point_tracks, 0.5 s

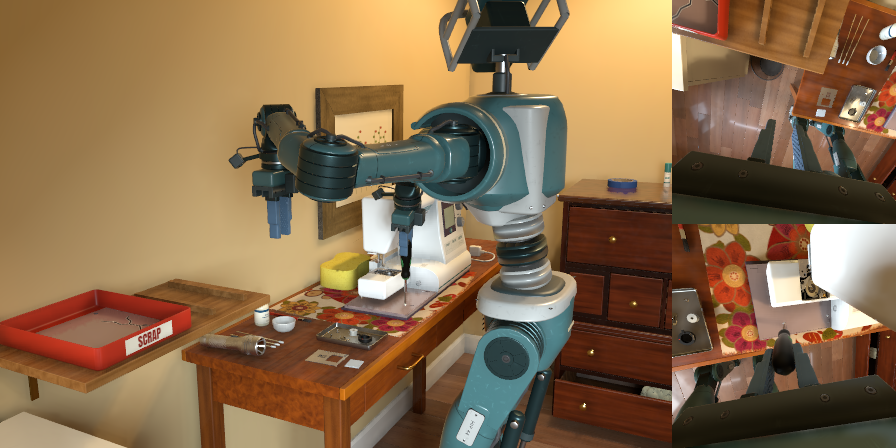R 180 61 1760, 3 88 47, 38 -44 82, 25. L -107 12 1317, 1 98 22, 48 -20 85, 24. Base. Camera 1382, -2 -98 -21
0: (405.8, 205.0, 1.705)
1: (402.2, 251.0, 1.742)
2: (407.4, 242.8, 1.779)
10: (277.3, 167.3, 1.291)
11: (285.5, 226.9, 1.336)
12: (272.8, 231.6, 1.299)
base: (0.000, 0.000, 0.000)

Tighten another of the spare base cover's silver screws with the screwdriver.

0: (406.4, 205.5, 1.707)
1: (401.6, 247.5, 1.762)
2: (409.4, 247.1, 1.763)
10: (277.5, 167.3, 1.292)
11: (285.7, 226.8, 1.337)
12: (272.9, 231.6, 1.299)
